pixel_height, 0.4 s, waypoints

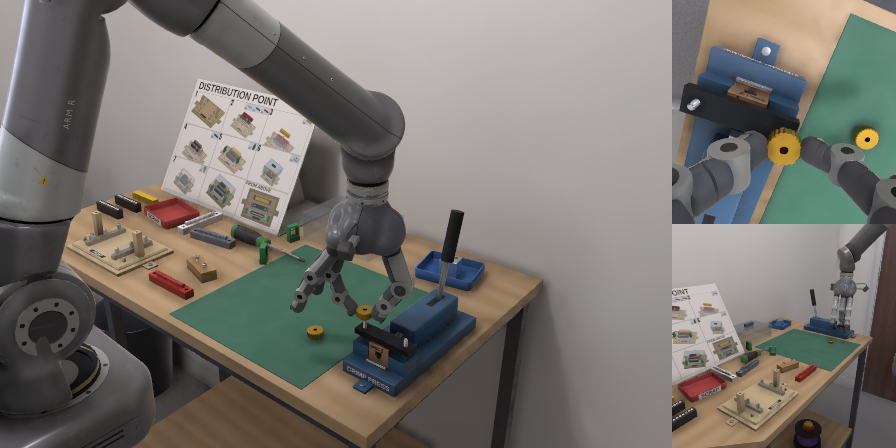R 45 534 856, 0 100 0, -92 0 39, 21, tips 0 -23 176, 30 99 175, 0 21 177, -30 94 176. Camera 637, 0 42 91, 100 0 0

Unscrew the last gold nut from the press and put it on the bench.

R355291119500569500485t500510496i500500500m500484494r500500500
